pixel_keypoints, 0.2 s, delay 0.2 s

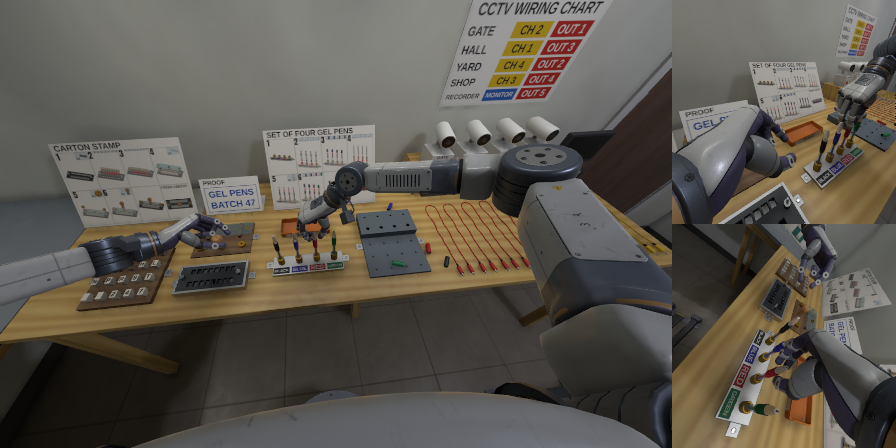R -62 34 658, 0 66 75, -100 1 -1, 16, tips 15 31 124, 24 63 125, 6 63 126, -10 40 66, -21 39 60. L -305 38 606, 72 36 59, -13 91 -40, 10, tips 15 -29 124, 15 -64 125, 7 -44 74, -10 -40 66, -21 -39 60. Base. Head -7 49. Camera 655, 0 -66 -75

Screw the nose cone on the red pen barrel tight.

R475472501483510517472523484t500500500m500500500r500500499l500500500 L337495500384529498389510503t500500500i500500500m500500499l500500500 B500500500
